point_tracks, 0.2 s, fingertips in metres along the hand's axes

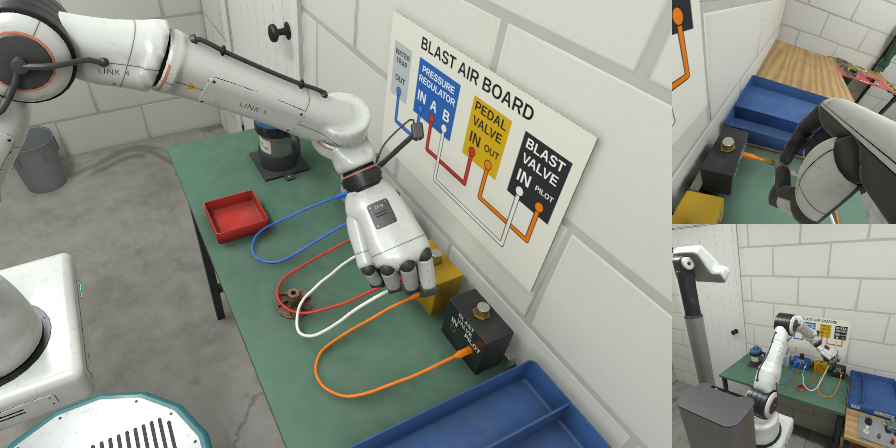R 137 99 820, 30 69 66, 26 61 -75, 0, tips 25 53 154, 26 79 157, 9 64 89, -15 61 80, -32 60 72. Base. Camera 796, 1 -74 -67
0: (401.7, 234.3, 0.740)
1: (414.4, 278.0, 0.827)
2: (418.9, 286.3, 0.812)
3 thumb: (0.025, 0.053, 0.154)
4 index: (0.026, 0.079, 0.157)
5 middle: (0.009, 0.064, 0.089)
6 ring: (-0.015, 0.061, 0.080)
7 little: (-0.032, 0.060, 0.072)
base: (0.000, 0.000, 0.000)

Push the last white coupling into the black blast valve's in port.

0: (406.7, 264.3, 0.760)
1: (417.6, 302.6, 0.849)
2: (423.3, 311.0, 0.834)
3 thumb: (0.026, 0.062, 0.150)
4 index: (0.028, 0.070, 0.152)
6 ring: (-0.014, 0.060, 0.080)
7 little: (-0.031, 0.060, 0.072)
